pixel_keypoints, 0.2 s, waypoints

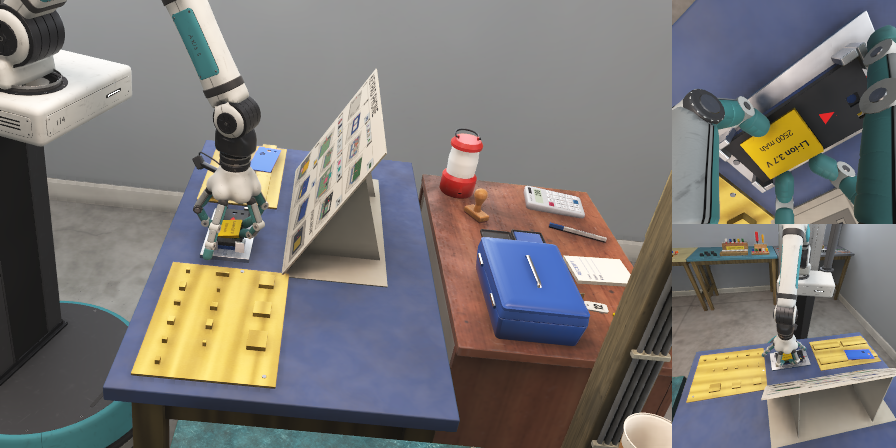R -211 13 1430, -11 84 53, 99 10 5, 48, tips 0 -33 134, 102 -33 138, 19 25 133, -18 25 132, -101 -33 139. Base. Camera 786, 12 -85 -51

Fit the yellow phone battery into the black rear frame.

R398431500378505500413510500t500499501i499500500m500501501r500501501l500500500 B500500500
